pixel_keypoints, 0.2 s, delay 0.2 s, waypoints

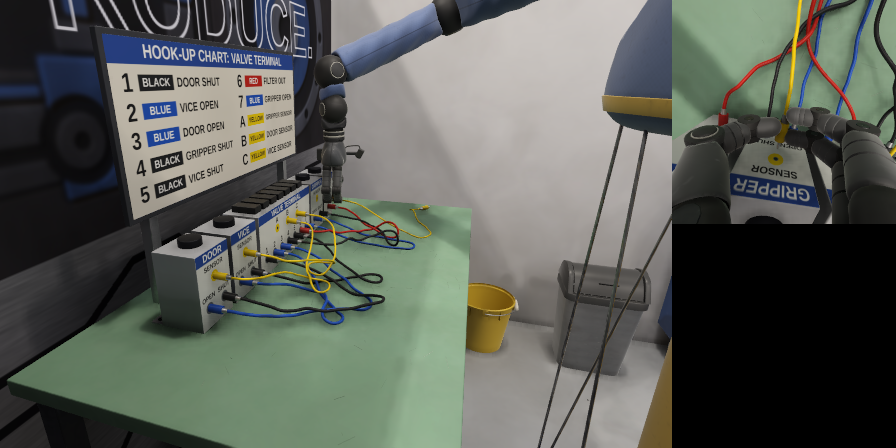R -3 -69 1224, 1 94 34, -16 34 -93, 4, tips 0 -15 158, 15 12 160, -15 11 161. Base. Camera 1287, 0 -94 -33

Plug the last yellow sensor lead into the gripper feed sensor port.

R494405503496464500494465507t500516491i500488494m500485492 B500500500
